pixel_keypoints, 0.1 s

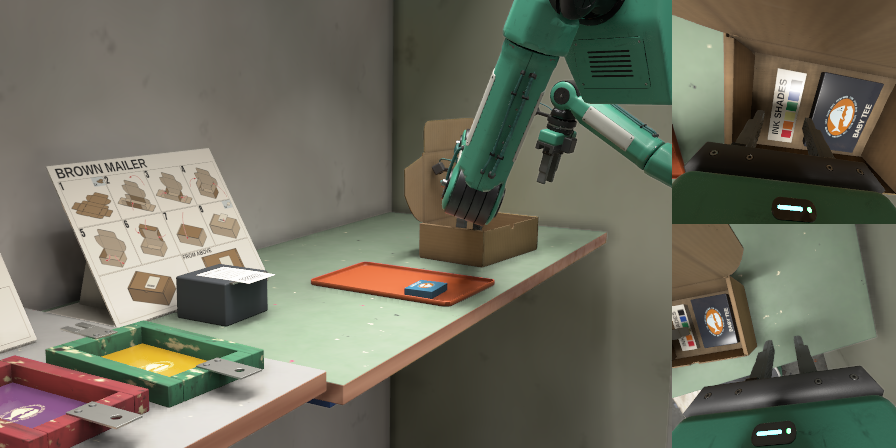R 516 -114 2133, -18 92 35, 64 -16 75, 30. L 302 28 1977, -7 97 24, 65 -14 74, 57. Base. Camera 418, 0 -99 -17

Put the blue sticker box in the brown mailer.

R720360500 L636411489640486489621493489
